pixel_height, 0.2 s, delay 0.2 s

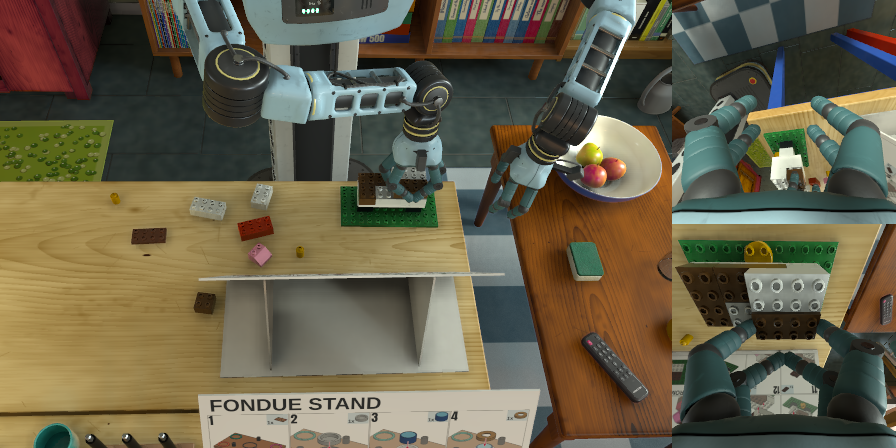R 171 903 686, 1 98 -21, 100 0 3, 56, tips 19 -34 130, 19 38 131, -19 6 123, -19 -5 124. L 352 920 697, -20 98 4, -20 0 -98, 55, tips 18 35 131, 19 -36 131, -19 -36 131, -19 35 131. Base. Camera 1001, 3 83 56, 100 -4 0

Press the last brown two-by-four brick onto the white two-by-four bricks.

R408195084500500500485t500537486i501445474m500482489r500518488 L503194081500500500501t500500500i500500500r500500500
